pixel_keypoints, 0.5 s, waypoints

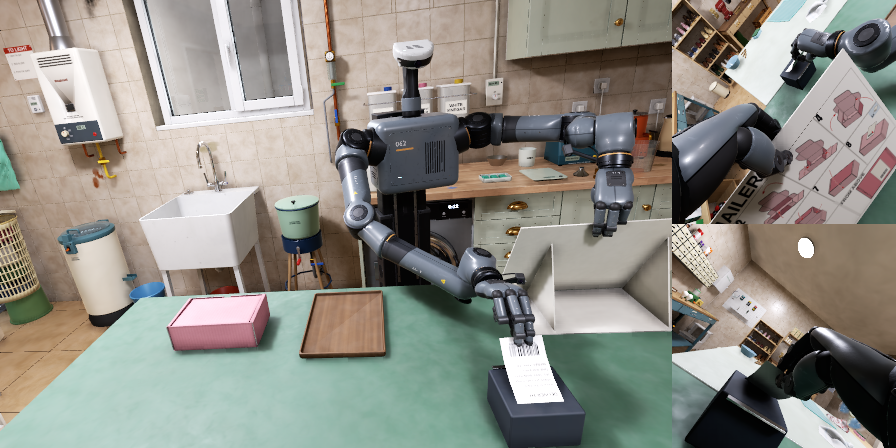R 345 213 696, 3 87 -49, -9 -49 -87, 0, tips 17 43 122, 24 56 124, 6 56 124, -13 41 58. L 601 10 853, 18 85 50, 37 -53 76, 0, tips 17 -42 121, 25 -58 124, 6 -54 124, -14 -42 56. Base. Camera 614, -10 -93 -35

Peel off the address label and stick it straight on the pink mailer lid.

R666541468680633465684628465t501506498i500494498m500496498r500501499 L770434500760502500761509500t500483492i499515494m500504498r500500500 B500500500
